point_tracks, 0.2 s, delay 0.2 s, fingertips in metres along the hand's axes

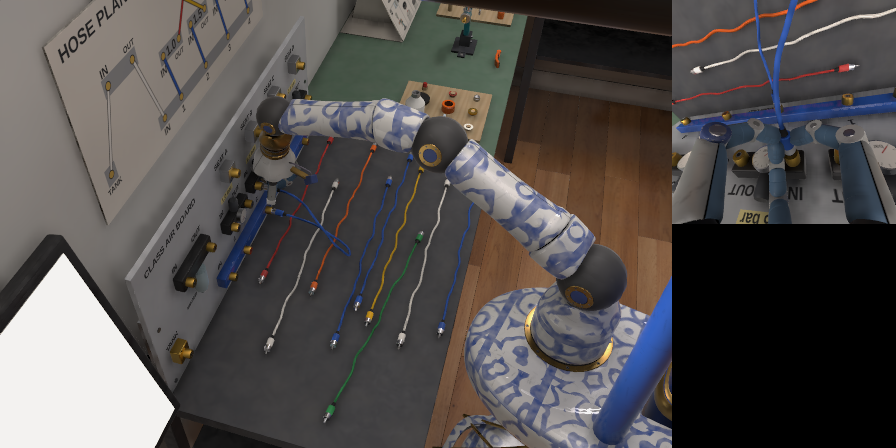R -137 -74 1530, -9 52 85, -87 37 -32, 8, tips 0 -12 130, 9 10 131, -9 -5 129. Base. Camera 2029, -1 -69 -72
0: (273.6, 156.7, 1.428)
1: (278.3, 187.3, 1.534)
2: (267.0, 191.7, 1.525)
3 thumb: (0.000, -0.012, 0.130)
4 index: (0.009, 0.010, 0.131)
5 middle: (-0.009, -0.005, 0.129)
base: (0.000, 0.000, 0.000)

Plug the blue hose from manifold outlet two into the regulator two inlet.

0: (267.4, 156.0, 1.430)
1: (270.8, 187.1, 1.535)
2: (262.5, 190.3, 1.529)
3 thumb: (0.000, 0.001, 0.121)
4 index: (-0.009, -0.005, 0.114)
5 middle: (0.009, -0.006, 0.114)
